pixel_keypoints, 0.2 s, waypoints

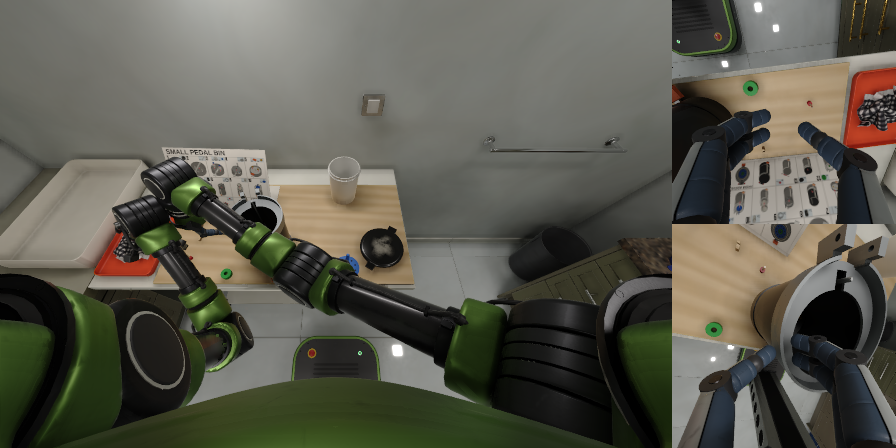R -330 13 676, 32 30 90, 83 -54 -12, 16, tips 0 -18 146, 12 16 146, -12 16 146. L -501 75 684, -6 48 87, -98 -21 5, 30, tips 0 24 145, 12 -23 146, -12 -23 147. Base. Head 0 58. Camera 1702, 0 -53 -85

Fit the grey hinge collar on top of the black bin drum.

R355483498385511498396498497t500500500i500500500m500500500 L310508500328531501346538500t500500500i500499500m500499500 B500500500
